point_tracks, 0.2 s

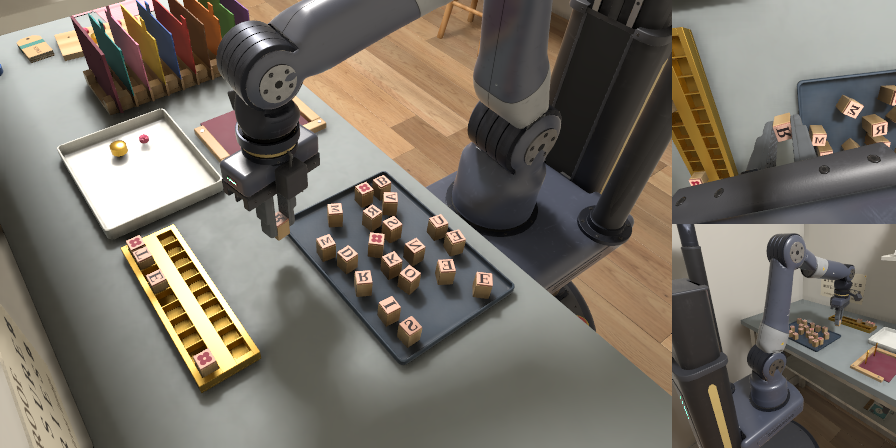R -74 -4 719, 0 68 73, 70 -52 48, 19. Base. Camera 1390, 0 -68 -74
0: (268.8, 146.7, 0.631)
1: (265.3, 227.9, 0.709)
2: (288.3, 212.0, 0.728)
base: (0.000, 0.000, 0.000)

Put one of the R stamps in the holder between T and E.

0: (214.9, 156.7, 0.620)
1: (217.5, 236.9, 0.699)
2: (240.7, 223.3, 0.715)
